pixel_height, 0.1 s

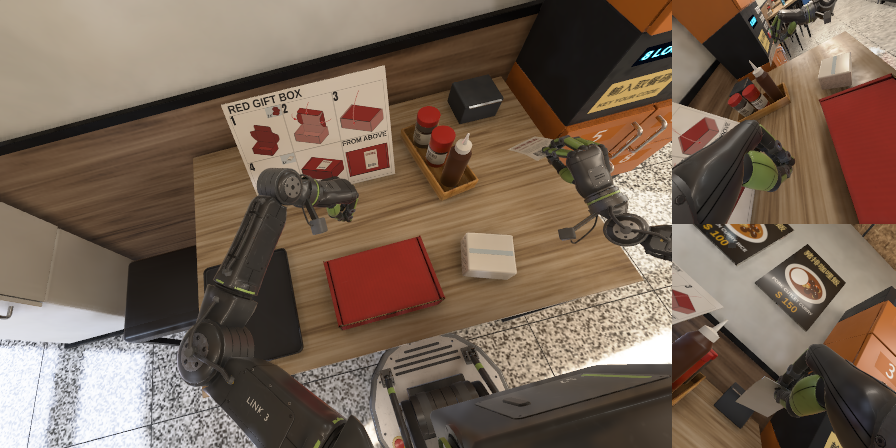R 432 623 450, -23 47 85, -26 -87 41, 0, tips 15 39 124, 20 49 125, 4 51 124, -13 47 122, -27 49 109. L -47 654 320, 5 99 -9, -84 -1 -54, 0, tips 13 -42 123, 22 -50 125, 4 -51 125, -13 -51 122, -27 -53 110. Base. Camera 796, -10 90 42, 99 11 0

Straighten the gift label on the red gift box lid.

R550151178501500500500t503513495i500497498m500496498r500500500l500500500 L344218144501500500500t500498499i500498500m500501499r500500500l500500500 B456519504
